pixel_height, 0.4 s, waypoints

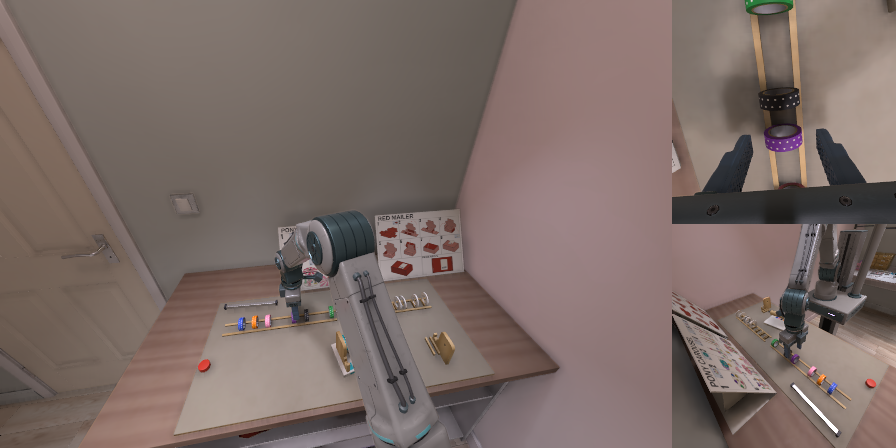R -142 662 542, 1 100 -1, 15 -1 -99, 59. Base. Camera 739, 0 50 87, 100 0 0

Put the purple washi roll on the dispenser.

R294315035501500501500 B500500500
